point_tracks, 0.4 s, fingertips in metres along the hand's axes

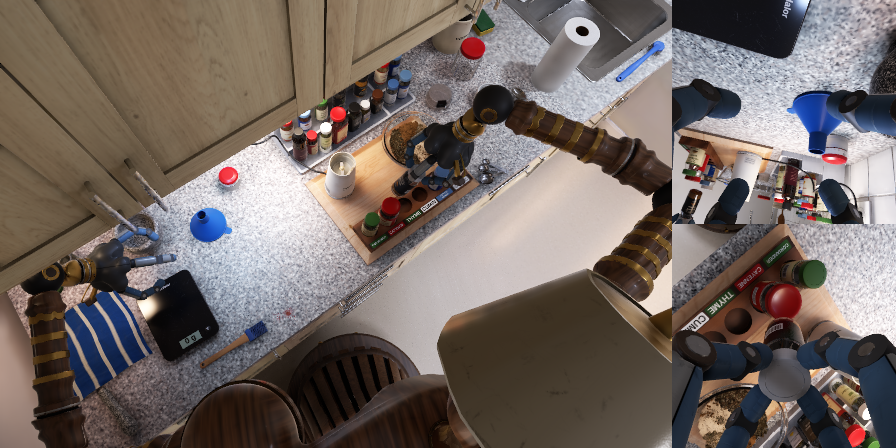R 219 -137 1175, -40 40 82, -66 -75 5, 36, tips 0 -27 177, 27 1 178, 0 29 178, -29 0 178. L -484 98 1197, 51 -5 86, -85 14 51, 100, tips 0 60 179, 60 0 179, 0 -60 179, -60 0 179. Base. Camera 1333, 3 -34 -94
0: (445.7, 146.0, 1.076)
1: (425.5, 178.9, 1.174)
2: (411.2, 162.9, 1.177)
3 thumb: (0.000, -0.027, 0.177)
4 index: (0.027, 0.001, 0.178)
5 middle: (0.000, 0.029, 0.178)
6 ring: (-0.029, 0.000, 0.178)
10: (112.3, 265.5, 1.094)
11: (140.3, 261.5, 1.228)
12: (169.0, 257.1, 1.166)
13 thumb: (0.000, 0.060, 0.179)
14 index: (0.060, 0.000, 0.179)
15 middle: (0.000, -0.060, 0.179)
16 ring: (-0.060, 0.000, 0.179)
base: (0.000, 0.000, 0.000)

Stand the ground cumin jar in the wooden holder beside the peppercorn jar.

0: (445.7, 139.6, 1.086)
1: (434.9, 167.1, 1.195)
2: (420.8, 160.7, 1.195)
3 thumb: (0.002, 0.002, 0.159)
4 index: (-0.010, -0.001, 0.153)
5 middle: (-0.002, -0.015, 0.147)
6 ring: (0.011, 0.004, 0.151)
10: (92.8, 271.5, 1.104)
11: (105.7, 270.8, 1.233)
12: (144.1, 263.5, 1.210)
